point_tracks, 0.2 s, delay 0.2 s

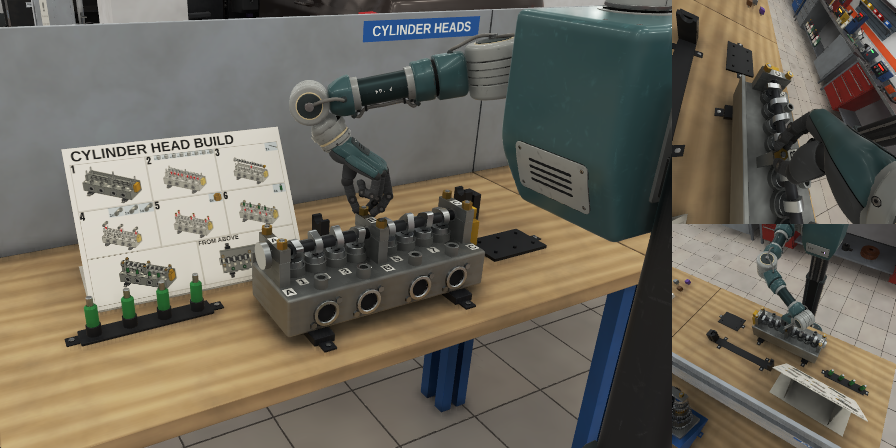R 52 -33 1197, -4 91 42, 100 6 -4, 13, tips 14 33 124, 23 56 125, 7 65 127, -10 41 64, -22 39 58. Base. Camera 640, 3 -91 -42
0: (366.7, 143.7, 1.146)
1: (354.4, 204.9, 1.197)
2: (371.9, 205.9, 1.196)
3: (0.014, 0.033, 0.124)
4: (0.023, 0.056, 0.125)
5: (0.007, 0.065, 0.127)
6: (-0.010, 0.041, 0.064)
7: (-0.022, 0.039, 0.058)
base: (0.000, 0.000, 0.000)

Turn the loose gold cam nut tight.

0: (367.0, 143.8, 1.147)
1: (359.3, 204.1, 1.203)
2: (367.0, 207.4, 1.190)
3: (0.017, 0.054, 0.116)
4: (0.022, 0.047, 0.121)
5: (0.006, 0.049, 0.120)
6: (-0.010, 0.041, 0.061)
7: (-0.020, 0.039, 0.055)
base: (0.000, 0.000, -0.001)
